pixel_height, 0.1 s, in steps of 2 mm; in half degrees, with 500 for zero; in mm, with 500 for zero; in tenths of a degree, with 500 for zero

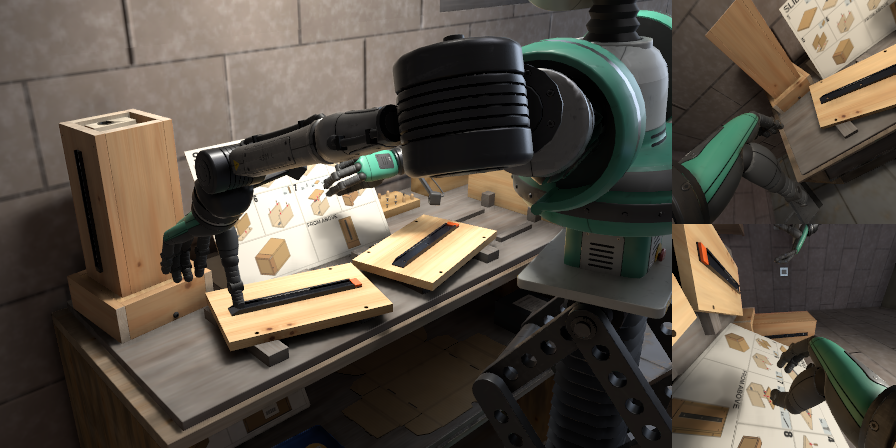R -11 461 1300, -83 50 22, -47 -43 -77, 34, tips 15 22 125, 24 71 125, 6 71 126, -10 40 66, -21 39 59. L -176 414 793, 1 100 0, 64 -1 -77, 96, tips 15 12 123, 21 -106 124, 4 -106 125, -13 -107 122, -28 -104 102. Base. Camera 1454, -1 38 92, 100 3 0

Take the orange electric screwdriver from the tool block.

R340180500475532488501t500500500m500500500r500500499l499500499 L215284520 B500500500
